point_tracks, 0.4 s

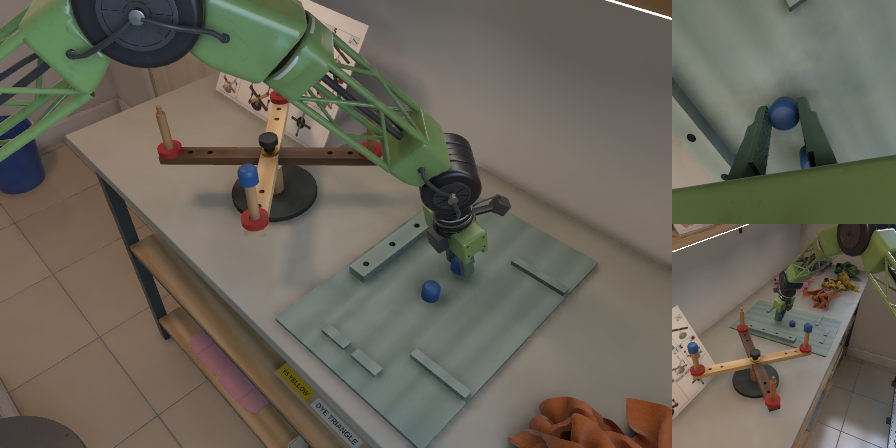R 222 74 998, 25 61 75, 47 60 -65, 31. Base. Camera 773, -2 -72 -69
0: (453.4, 223.5, 0.908)
1: (451.0, 255.6, 1.015)
2: (468.6, 274.3, 0.981)
base: (0.000, 0.000, 0.000)

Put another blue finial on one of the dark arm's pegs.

0: (446.0, 173.8, 0.871)
1: (443.8, 213.0, 0.977)
2: (461.1, 228.2, 0.948)
